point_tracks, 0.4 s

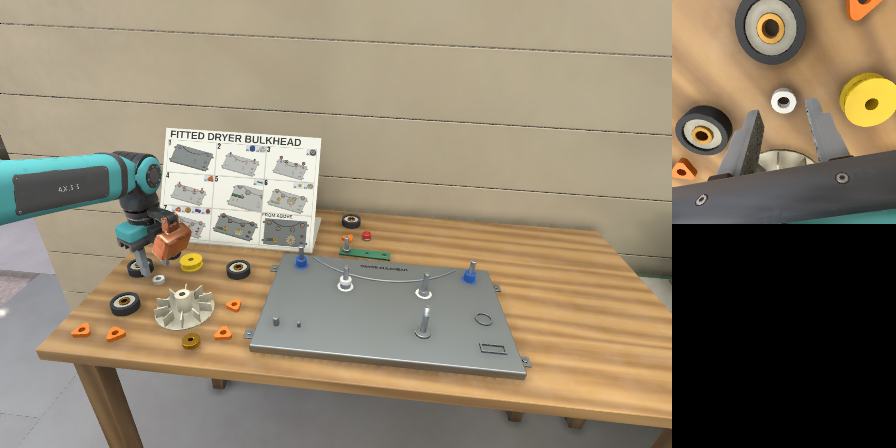R -410 93 900, -4 86 50, 50 -42 76, 40. Camera 595, 4 -86 -50
0: (143.3, 217.9, 0.840)
1: (142.5, 270.7, 0.878)
2: (165.1, 257.6, 0.923)

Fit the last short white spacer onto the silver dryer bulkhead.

0: (146.2, 230.7, 0.854)
1: (145.7, 282.1, 0.892)
2: (167.7, 268.4, 0.938)
